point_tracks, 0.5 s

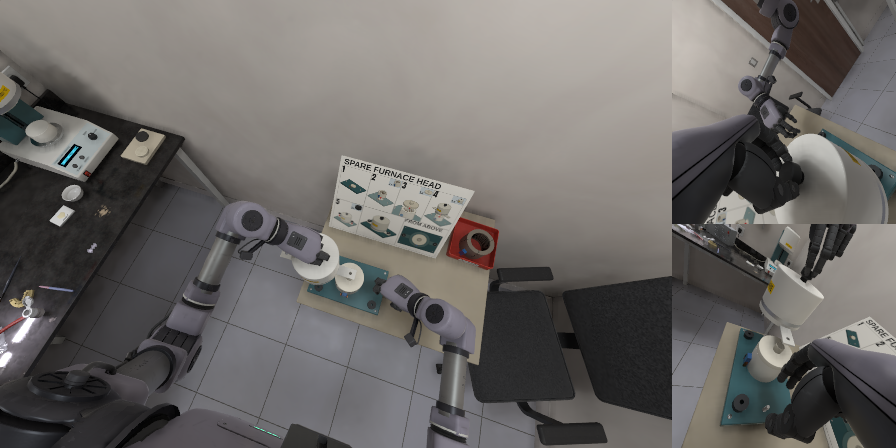R 152 223 794, -4 36 93, -69 -68 24, 42, tips 15 18 125, 23 75 126, 5 75 126, -11 40 66, -27 38 59. L -60 79 714, 24 16 96, -85 -44 29, 23, tips 15 -27 124, 22 -66 126, 5 -65 125, -12 -43 55, -28 -40 51. Base. Camera 1781, 0 -36 -93
0: (395.0, 291.6, 0.682)
1: (392.8, 304.1, 0.786)
2: (377.7, 288.7, 0.801)
3: (0.015, 0.018, 0.125)
4: (0.023, 0.075, 0.126)
5: (0.005, 0.075, 0.126)
6: (-0.011, 0.040, 0.066)
7: (-0.027, 0.038, 0.059)
10: (296.0, 249.3, 0.599)
11: (306.4, 248.4, 0.720)
12: (319.5, 255.8, 0.707)
13: (0.015, -0.027, 0.124)
14: (0.022, -0.066, 0.126)
15: (0.005, -0.065, 0.125)
16: (-0.012, -0.043, 0.055)
17: (-0.028, -0.040, 0.051)
base: (0.000, 0.000, 0.000)

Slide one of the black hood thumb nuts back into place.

0: (413.1, 301.8, 0.689)
1: (399.6, 319.8, 0.782)
2: (387.7, 301.3, 0.801)
6: (-0.012, 0.040, 0.065)
10: (334.8, 262.5, 0.587)
11: (341.3, 260.7, 0.706)
12: (350.3, 265.7, 0.698)
13: (0.020, -0.067, 0.106)
14: (0.020, -0.042, 0.116)
15: (0.005, -0.047, 0.116)
